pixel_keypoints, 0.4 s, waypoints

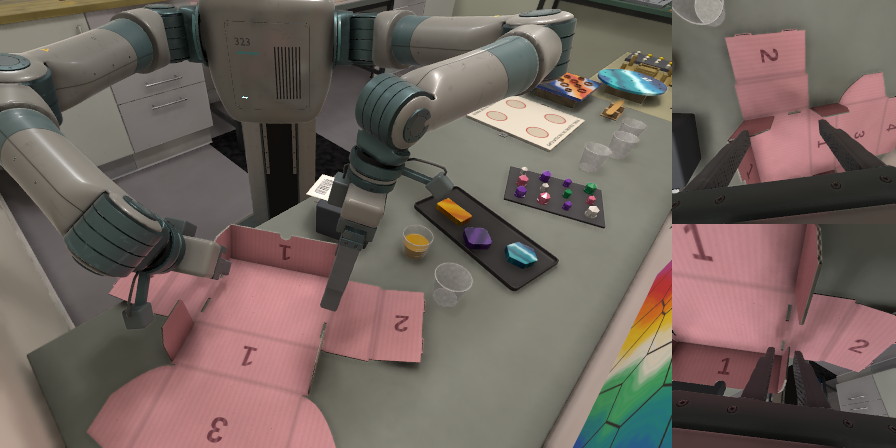R -210 71 650, 8 23 97, -98 -18 13, 30. L 2 76 581, -25 80 55, -17 52 -84, 110. Base. Camera 550, 5 -73 -68

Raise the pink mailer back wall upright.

R311609375364640388335630388 L523481507492622501507539508 B500500500
